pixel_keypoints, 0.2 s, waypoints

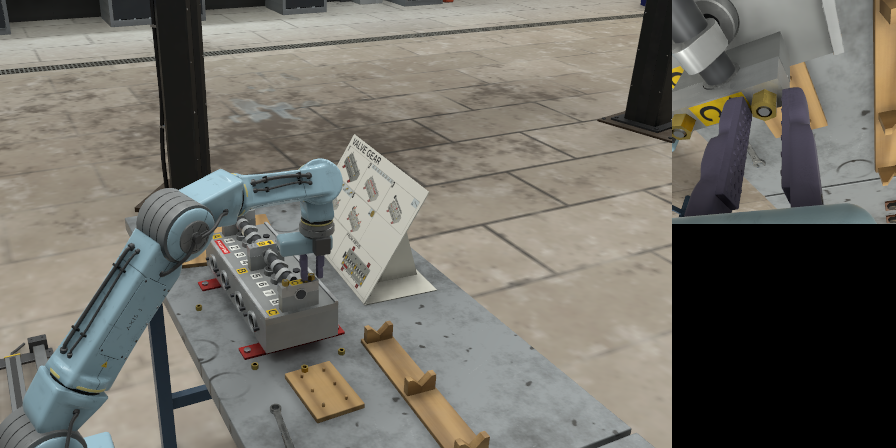R -39 96 1502, -2 90 43, 95 -12 29, 20. Base. Camera 922, 1 -90 -43

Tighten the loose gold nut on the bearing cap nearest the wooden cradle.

R479488502471573498485564507 B500500500
